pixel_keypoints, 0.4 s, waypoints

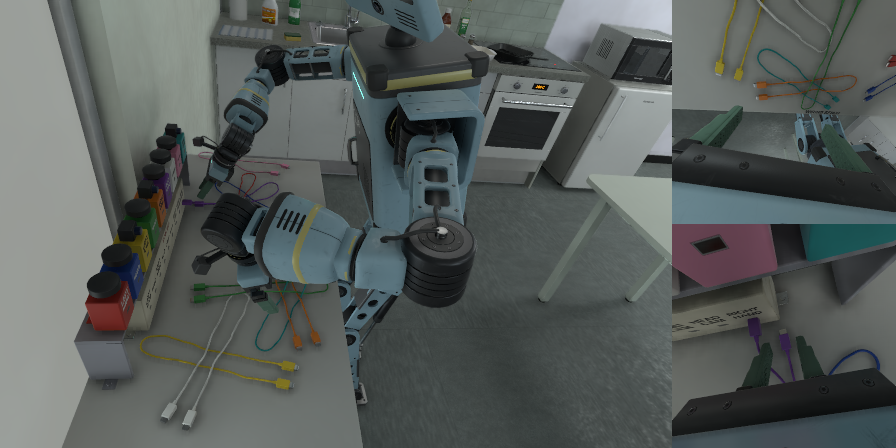R -405 -102 1251, -61 66 43, -14 -63 77, 34. L -127 109 803, 16 53 83, -11 -83 55, 110. Base. Camera 798, 13 -78 -62

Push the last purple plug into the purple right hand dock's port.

R384416512364466511366451510 L414538500 B500500500
